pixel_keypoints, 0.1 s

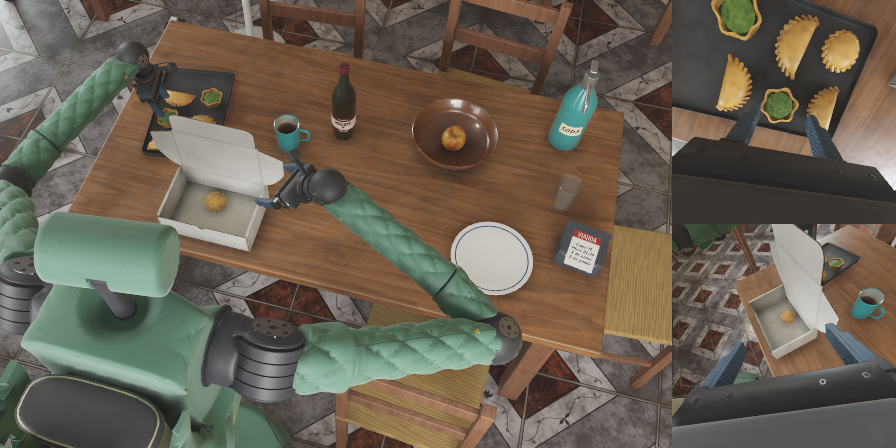R -154 -98 1786, -66 -8 75, 55 -72 41, 110. L -528 -365 2181, 19 50 84, -7 86 -50, 63. Base. Camera 1809, 0 -50 -87

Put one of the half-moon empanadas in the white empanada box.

R468443500 L322260520331315520338285519 B500500500
